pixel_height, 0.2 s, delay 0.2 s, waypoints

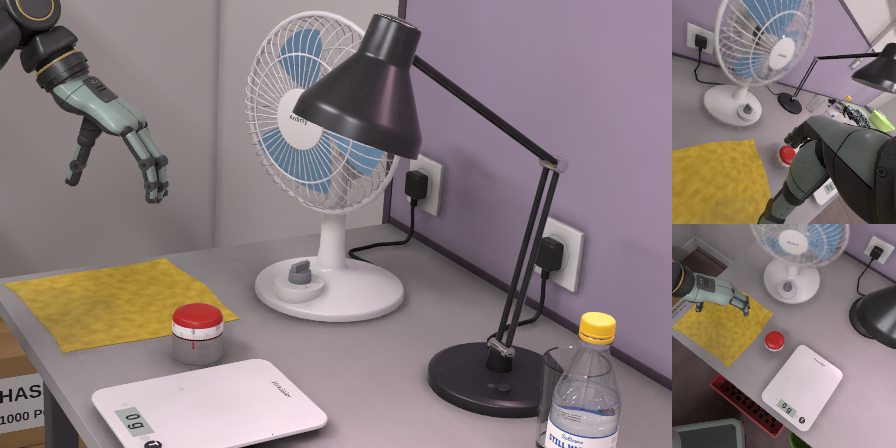R -250 438 1336, 0 100 0, 97 0 -26, 96, tips 15 -12 123, 21 106 124, 4 106 125, -13 107 122. Camera 625, 2 34 94, 100 -6 0

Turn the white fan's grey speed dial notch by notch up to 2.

R115182187500500500489i496500500m500456485r500458494
